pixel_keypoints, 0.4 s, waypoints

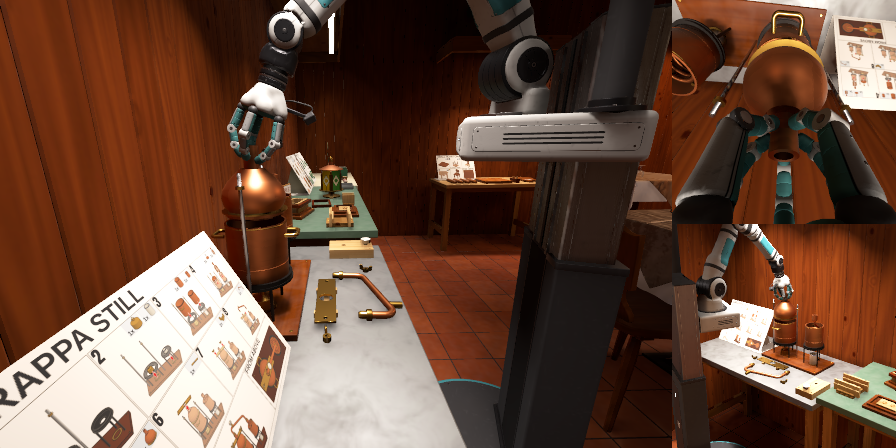R -188 -154 678, -34 91 22, -70 -9 -70, 28, tips 0 -22 146, 21 -7 146, 13 17 146, -13 18 145, -19 -7 146. Base. Camera 425, -2 -96 -26

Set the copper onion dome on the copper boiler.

R432318502423400495409395510t501528481i468510477m477470473r519471475l535512473 B500500500
